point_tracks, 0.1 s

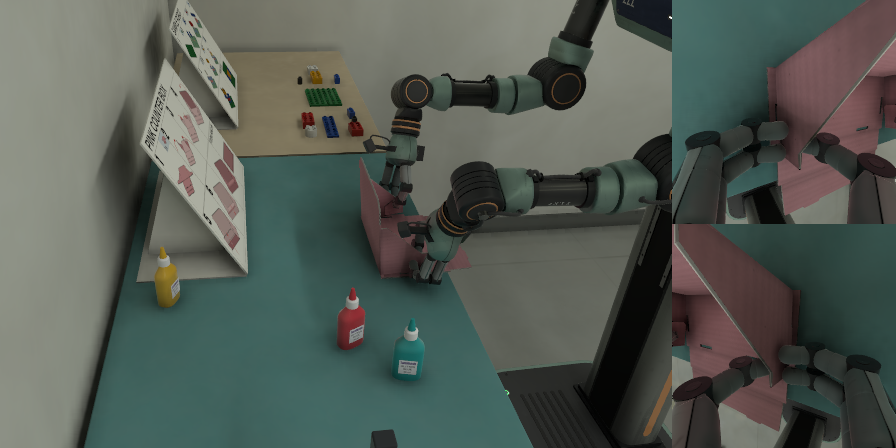R 119 -36 1282, -14 99 8, -25 -12 96, 3, tips 0 -15 132, 12 4 128, -12 5 131. L 145 75 1118, -28 52 80, -4 -84 53, 3, tips 0 16 131, 12 -5 128, -12 -5 128. Base. Camera 1525, 3 -85 -53
0: (401.6, 147.9, 1.272)
1: (394.5, 206.2, 1.271)
2: (390.8, 205.3, 1.293)
3: (0.000, -0.015, 0.132)
4: (0.012, 0.004, 0.128)
5: (-0.012, 0.005, 0.131)
10: (443.6, 230.2, 1.022)
11: (414.7, 258.8, 1.124)
12: (416.2, 270.2, 1.112)
13: (0.000, 0.016, 0.131)
14: (0.012, -0.005, 0.128)
15: (-0.012, -0.005, 0.128)
base: (0.000, 0.000, 0.000)

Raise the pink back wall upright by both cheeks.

0: (402.2, 149.2, 1.277)
1: (395.2, 207.2, 1.277)
2: (392.0, 206.4, 1.296)
3: (0.000, 0.006, 0.116)
4: (0.012, -0.007, 0.121)
5: (-0.012, -0.010, 0.121)
10: (445.6, 234.5, 1.021)
11: (416.5, 263.1, 1.123)
12: (417.8, 273.0, 1.113)
13: (0.000, -0.005, 0.116)
14: (0.012, 0.005, 0.122)
15: (-0.012, 0.008, 0.121)
